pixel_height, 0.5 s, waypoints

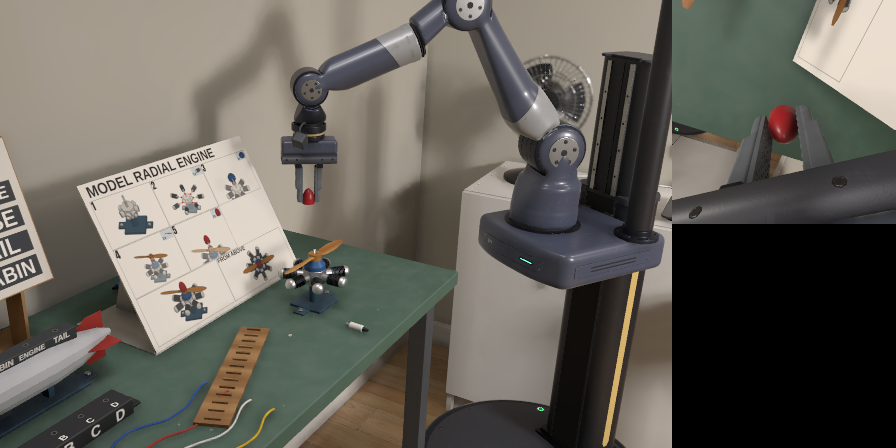R -49 470 1417, 0 100 0, -99 0 -12, 24. Base. Camera 625, 1 35 94, 100 -2 0

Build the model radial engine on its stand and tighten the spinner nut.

R311210156500388500476 B500500500
